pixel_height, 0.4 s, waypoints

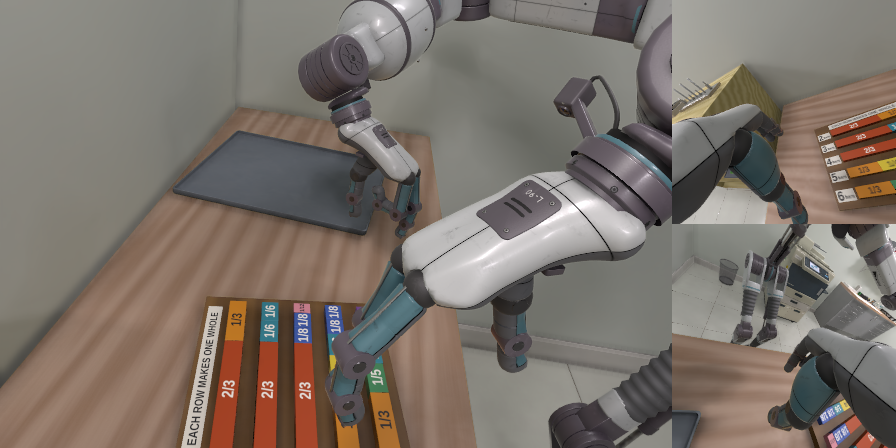R 127 428 748, -1 100 0, 83 1 -56, 44, tips 21 14 153, 22 102 155, 9 54 93. L 110 281 275, 0 100 1, 95 0 32, 119, tips 22 14 152, 30 -130 154, 6 -130 154. Base. Camera 543, 7 51 86, 99 -13 0

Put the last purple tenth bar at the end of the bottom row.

R381193143500516498501t500500500i500500500m500500500 L434367262500500500500 B500500500
